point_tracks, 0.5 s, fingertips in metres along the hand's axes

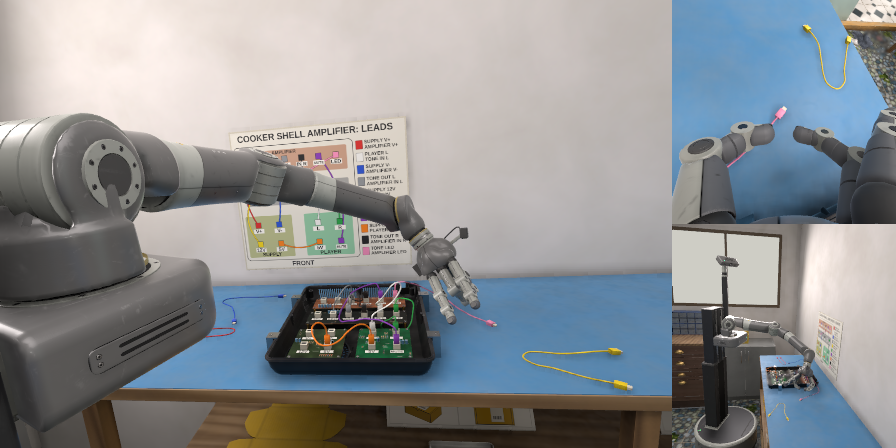R 331 184 892, 61 76 -24, -45 8 -89, 22, tips 0 -24 158, 30 122 159, 0 21 160, -30 125 157. Base. Camera 437, -8 -98 -19
0: (438.9, 260.1, 0.920)
1: (473.3, 296.8, 0.911)
2: (471.2, 301.5, 0.873)
3 thumb: (0.000, -0.024, 0.158)
4 index: (0.030, 0.122, 0.159)
5 middle: (0.000, 0.021, 0.160)
6 ring: (-0.030, 0.125, 0.157)
base: (0.000, 0.000, 0.000)

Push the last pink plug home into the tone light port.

0: (443.4, 263.9, 0.915)
1: (477.0, 301.2, 0.908)
2: (474.9, 306.5, 0.872)
4 index: (0.030, 0.126, 0.156)
5 middle: (0.000, 0.021, 0.159)
6 ring: (-0.030, 0.125, 0.156)
